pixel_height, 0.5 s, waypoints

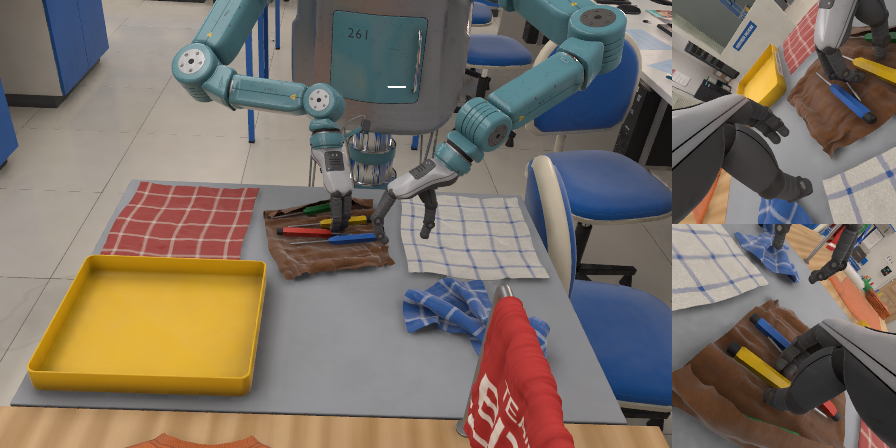R 34 668 1001, 0 100 0, 18 0 -98, 27, tips 15 26 125, 21 67 125, 4 68 125. L 145 602 867, -2 99 -15, 97 6 25, 61, tips 15 -9 124, 21 -85 125, 4 -85 125. Base. Camera 685, 3 56 83, 100 -5 0

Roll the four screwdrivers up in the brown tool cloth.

R336210034500499500499t500499500i500500500m500499500 L403232083500500500501t500500500i500500500m500500500 B500501500
